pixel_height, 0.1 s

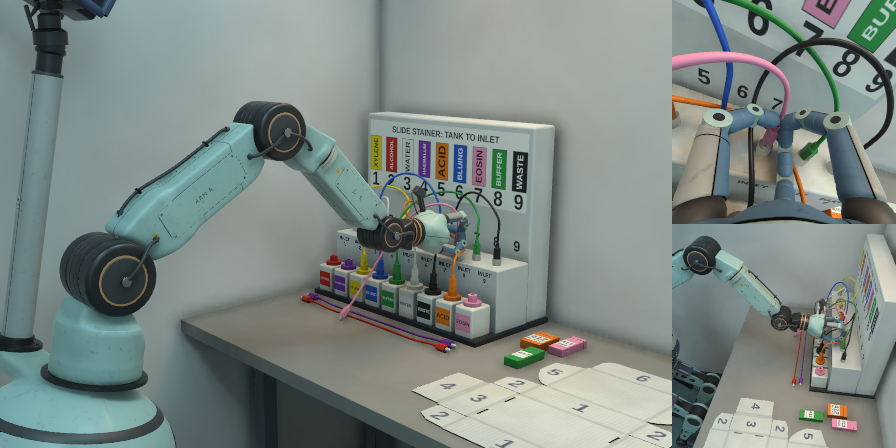R 278 406 1815, 75 13 64, 63 10 -77, 1, tips 0 -14 133, 4 2 133, -6 5 132. Base. Camera 610, 0 21 98, 100 0 0

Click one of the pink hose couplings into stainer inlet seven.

R462234197500500500499t500513490i483491485m514490487 B500500500
